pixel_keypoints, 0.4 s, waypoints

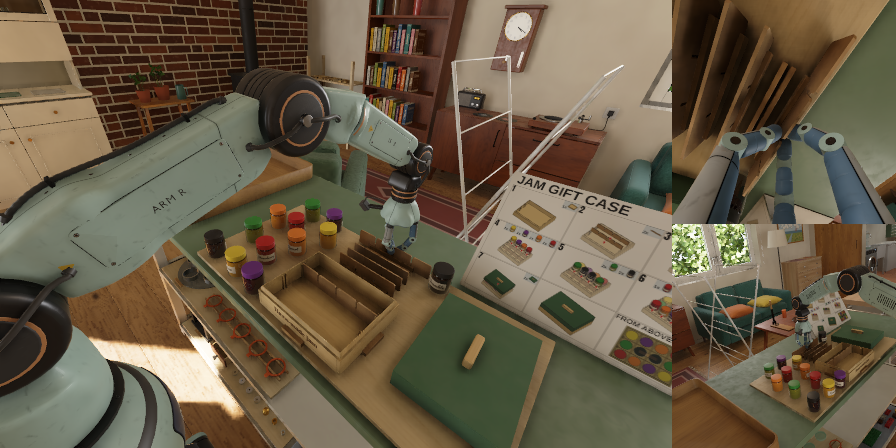R 155 62 798, -4 84 54, 68 -38 63, 6, tips 0 -11 147, 10 6 147, -9 6 147. Base. Camera 533, 4 -84 -55

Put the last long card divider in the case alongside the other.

R565469491555531495559526489t500512494i487492493m513492493
